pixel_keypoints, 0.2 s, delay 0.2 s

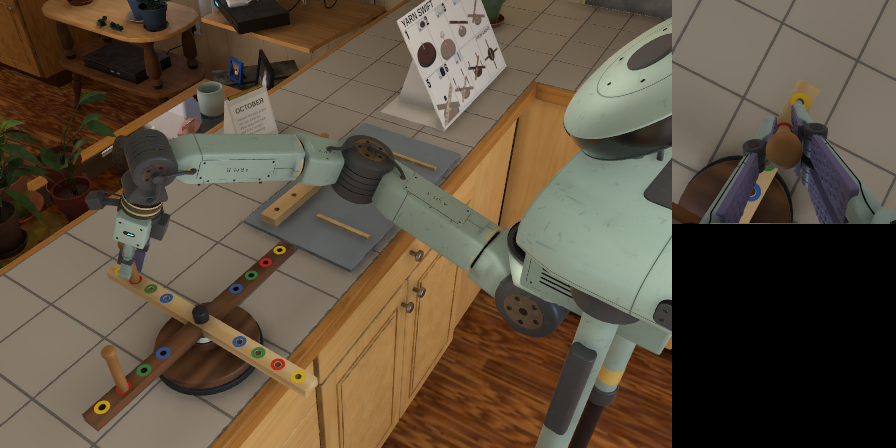R -363 71 1099, -35 68 64, 12 -65 75, 14. Base. Camera 869, -3 -76 -64

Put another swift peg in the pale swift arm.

R303489500288575493299544507 B500500500
